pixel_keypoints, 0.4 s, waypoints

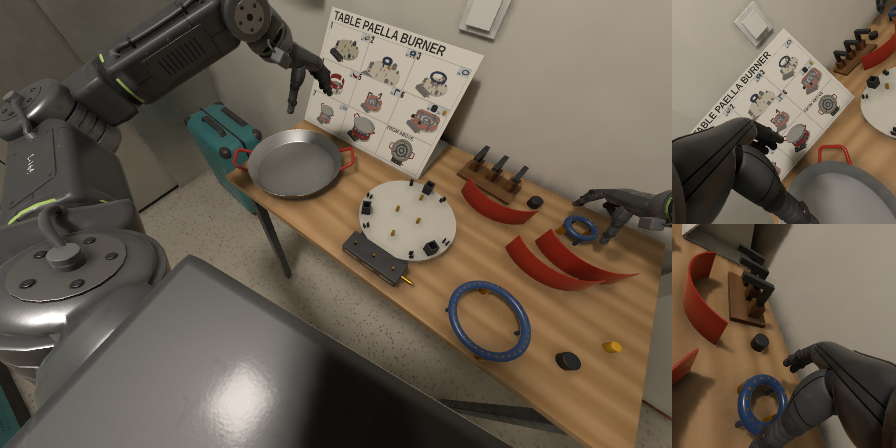R 565 -8 574, 0 54 84, -3 -84 54, 81, tips 13 -11 103, 20 89 104, 5 90 105, -9 33 56, -18 33 50. L -54 -260 543, 0 53 85, -75 56 -35, 81, tips 13 10 103, 18 -89 104, 3 -90 105, -11 -90 102, -24 -88 86. Base. Head 29 58. Camera 541, 0 -53 -84

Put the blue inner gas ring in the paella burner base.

R792453547755531541732476537t500500500r500500500l500500500 L467214500
